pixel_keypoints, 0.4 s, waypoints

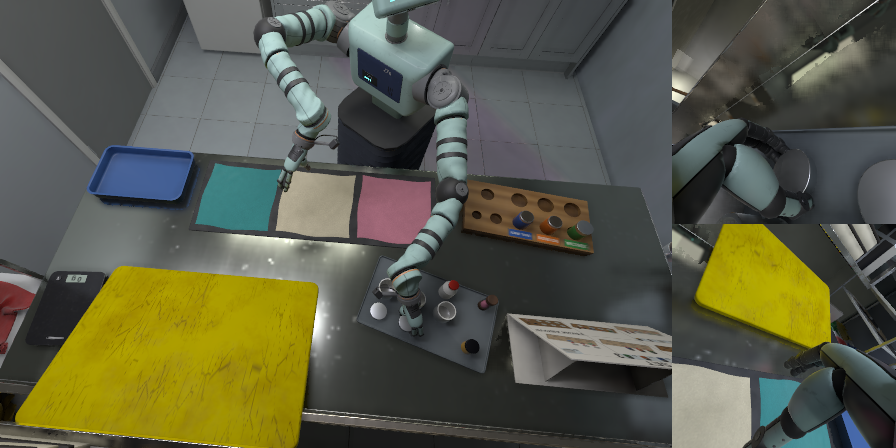R -118 -137 1024, -1 44 90, -68 65 -33, 81, tips 13 -10 103, 18 89 104, 3 90 105. L 212 293 1017, -1 44 90, -47 -79 38, 44, tips 13 -11 104, 18 -67 105, 4 -67 105. Base. Camera 1055, 1 -44 -90

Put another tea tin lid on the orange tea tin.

R456393500472415500448446500 L579633498566634495575656501t501479496i499513498m500506499 B500500500
